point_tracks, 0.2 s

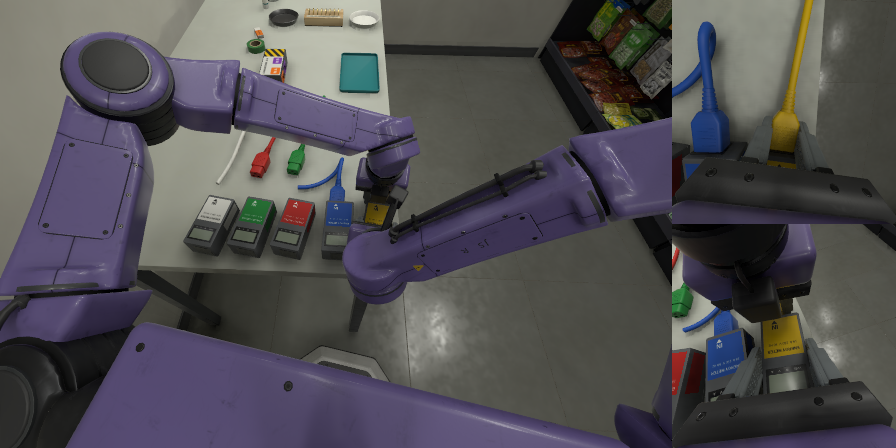R 83 7 568, 15 -24 96, 98 17 -11, 59. L 93 -58 632, 4 32 95, 98 18 -11, 33. Camera 541, 0 -51 -86
0: (375.3, 245.0, 0.453)
1: (356.6, 222.9, 0.572)
2: (395.6, 229.8, 0.564)
10: (382.6, 170.8, 0.519)
11: (388.1, 199.3, 0.629)
12: (364.7, 195.3, 0.635)

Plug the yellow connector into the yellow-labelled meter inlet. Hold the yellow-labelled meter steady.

0: (374.7, 244.8, 0.459)
1: (359.7, 221.7, 0.577)
2: (393.5, 228.1, 0.569)
10: (383.6, 172.4, 0.517)
11: (381.4, 199.6, 0.629)
12: (372.4, 197.9, 0.631)
